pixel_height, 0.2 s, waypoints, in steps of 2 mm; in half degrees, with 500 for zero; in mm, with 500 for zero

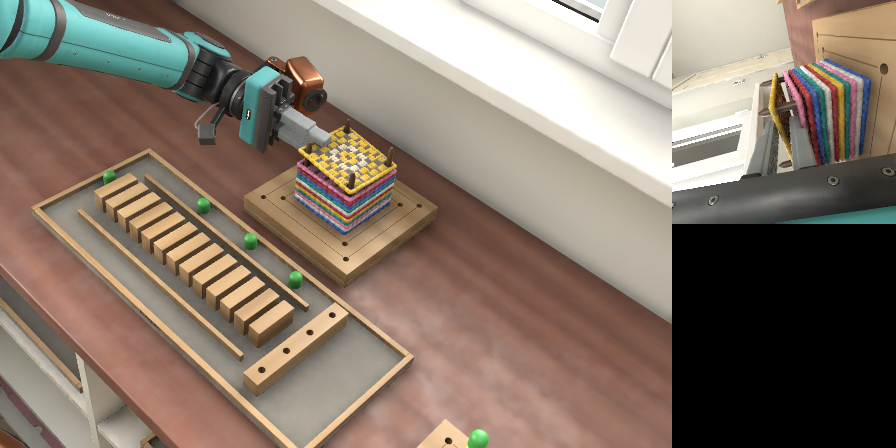R 53 679 848, 82 10 -56, -7 99 7, 14. Camera 1593, 8 70 71, 99 -11 0

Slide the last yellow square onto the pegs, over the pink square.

R318146454501500501502
